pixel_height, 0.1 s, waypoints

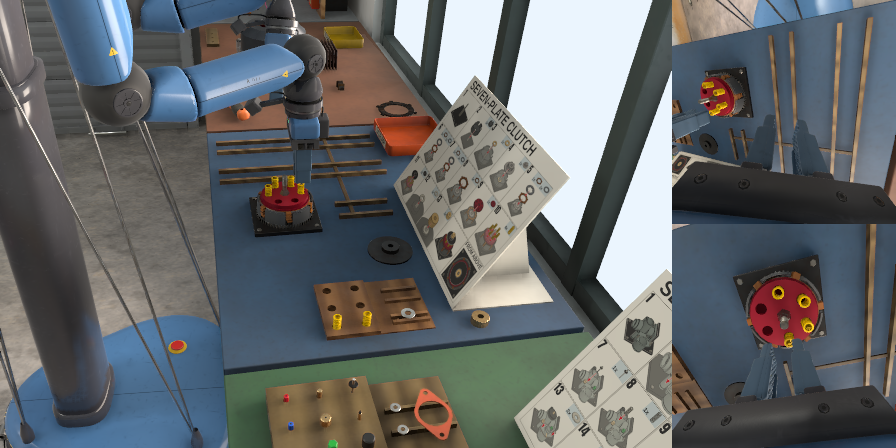R -37 595 1025, 0 100 0, -16 0 99, 22. L -99 534 1238, -3 94 -34, 7 34 94, 24. Base. Camera 697, 3 57 82, 100 -4 0

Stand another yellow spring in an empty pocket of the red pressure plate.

R304169124500502501500 L277094163 B500500500
